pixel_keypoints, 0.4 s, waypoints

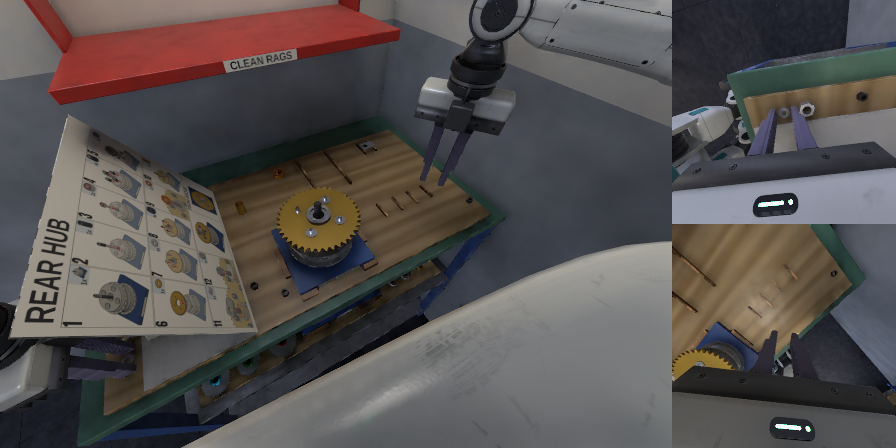R 196 -97 493, 0 62 78, 90 34 -27, 24. L -364 232 422, 9 57 81, -47 -69 54, 27. Base. Head -24 52. Camera 500, 0 -62 -79

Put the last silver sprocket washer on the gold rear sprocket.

R619341500 L215682495287690480288708514 B500500500 E500500
